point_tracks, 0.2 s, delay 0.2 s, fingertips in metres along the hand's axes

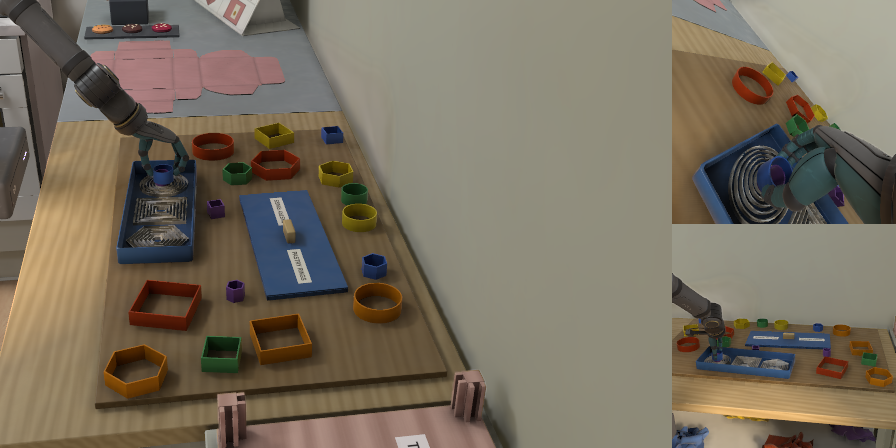R -335 -105 1661, -4 86 51, 94 -14 31, 33, tips 13 16 104, 18 62 105, 3 62 105. Base. Camera 1661, 3 -87 -50
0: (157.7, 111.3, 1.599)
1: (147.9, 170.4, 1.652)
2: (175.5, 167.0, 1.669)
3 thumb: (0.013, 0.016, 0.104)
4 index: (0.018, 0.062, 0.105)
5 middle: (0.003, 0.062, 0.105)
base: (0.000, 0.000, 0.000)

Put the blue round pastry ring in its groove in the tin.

0: (158.3, 116.9, 1.605)
1: (152.3, 175.2, 1.660)
2: (172.3, 172.7, 1.673)
3 thumb: (0.014, 0.026, 0.102)
4 index: (0.018, 0.056, 0.104)
5 middle: (0.003, 0.058, 0.104)
